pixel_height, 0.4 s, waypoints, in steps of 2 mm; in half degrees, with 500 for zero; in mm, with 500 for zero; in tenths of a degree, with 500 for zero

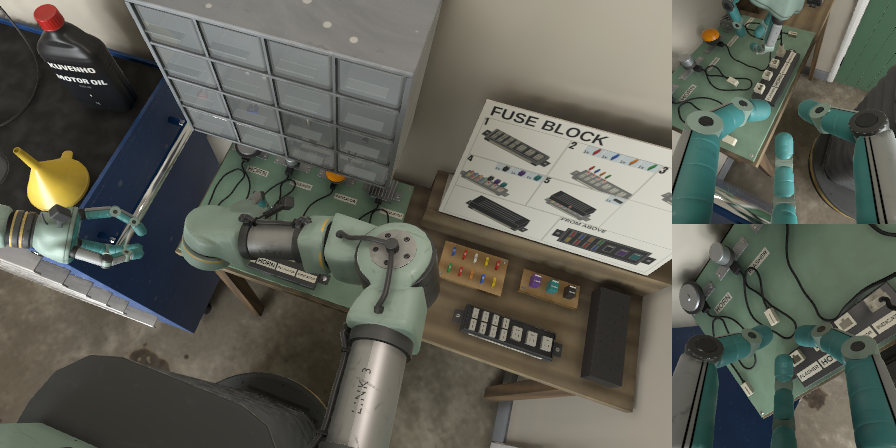R -144 801 348, 17 86 48, -2 49 -87, 23, tips 0 -20 147, 17 9 146, -17 10 146. L -359 733 276, 86 50 4, 29 -43 -85, 30, tips 0 23 146, 19 -11 146, -20 -12 147. Base. Camera 1721, -1 92 39, 100 1 0

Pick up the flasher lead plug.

R251211447526542507501t500500500i500500500m500500500 L134243494500500500499t500500500i501500499m500500500 B500500500
